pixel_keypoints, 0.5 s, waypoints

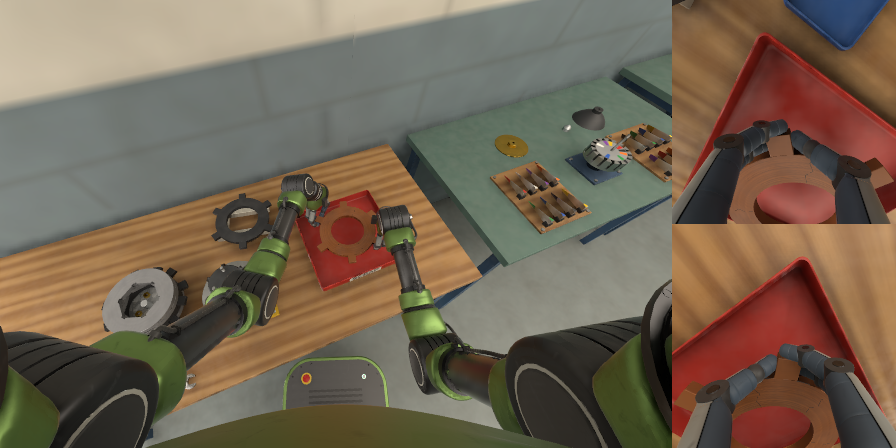R 151 56 953, -5 56 83, -11 82 -56, 9, tips 0 -14 143, 12 4 145, -12 21 146. L -64 -22 1001, 0 58 82, 64 -63 44, 10, tips 0 14 144, 12 -5 146, -12 -21 146. Base. Camera 1718, 0 -52 -86

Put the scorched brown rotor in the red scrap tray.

R547498532540524523540531530t500521489i500490496m500474489 L480463531483493524480497528t500477488i500511495m500527487 B500500500
